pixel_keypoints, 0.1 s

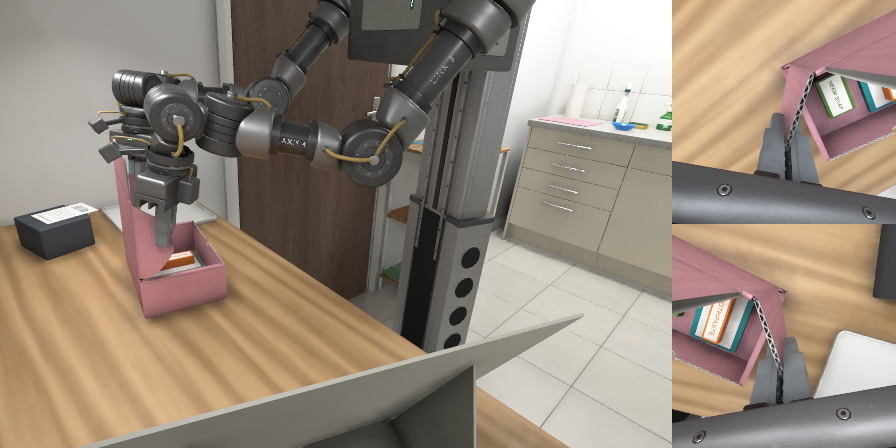R -432 -77 874, -13 96 25, -94 -20 27, 2. L -285 23 666, -23 89 39, 11 -38 92, 2. Base. Camera 468, 6 -92 -40

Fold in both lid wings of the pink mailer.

R312366493310450489305448492 L340413534332509520330515528 B500500500
